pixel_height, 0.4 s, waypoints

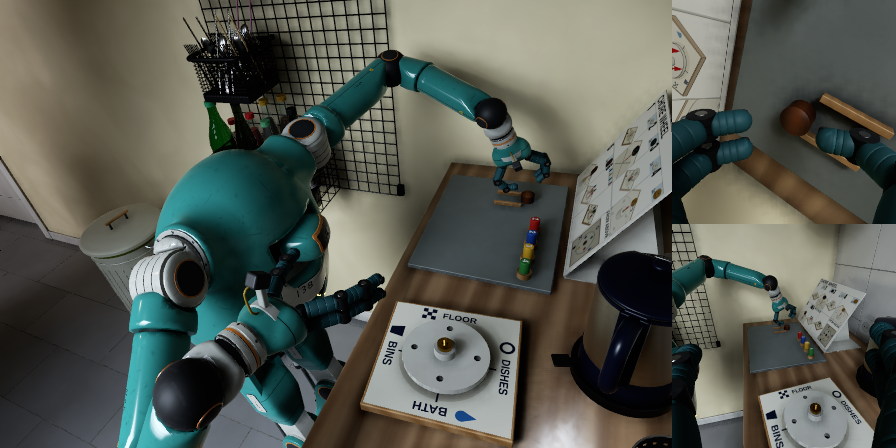R -73 424 468, 62 7 78, 78 -4 -62, 126, tips 0 -75 146, 12 74 147, -12 74 147. L 392 701 1024, 43 90 -1, -89 43 12, 44, tips 0 31 129, 12 -30 130, -12 -30 131. Base. Camera 777, -9 59 80, 99 15 0

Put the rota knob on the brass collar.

R329271353 L528182068504503502501t500500500i500500500m500500500 B500500500
